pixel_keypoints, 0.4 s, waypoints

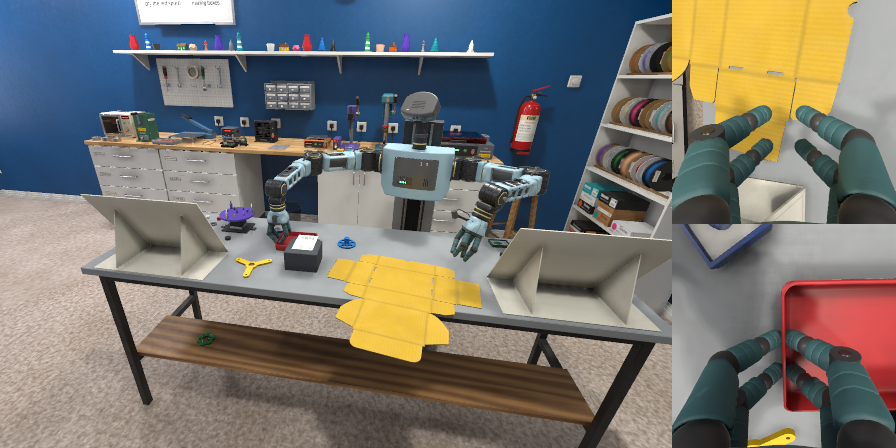R -234 63 1332, -1 91 42, 99 7 -12, 0, tips 19 -8 131, 19 7 131, -19 8 131, -19 -7 131. L 421 100 1093, -40 89 24, 15 -19 97, 21, tips 19 18 131, 19 -19 131, -19 -19 131, -19 19 131. Base. Camera 637, 2 -91 -42

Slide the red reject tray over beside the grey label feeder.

R440481498437519499448520496t500481500i500520499m500519499r500480499 L637509461618557436623562448t500494500i500508500m500508500r500494500 B500500500
